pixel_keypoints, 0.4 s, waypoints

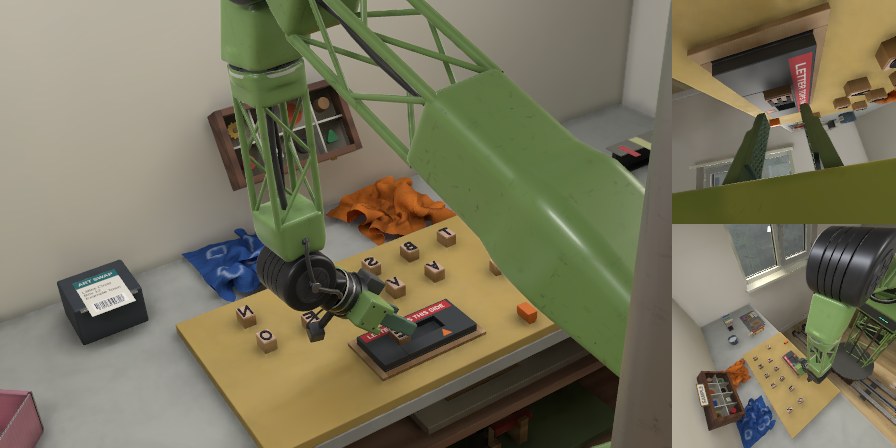R 106 154 1384, 67 36 65, -50 -43 75, 40. Base. Camera 934, -7 -85 -52

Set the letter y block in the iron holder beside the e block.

R516596494577647493554616496 B500500500
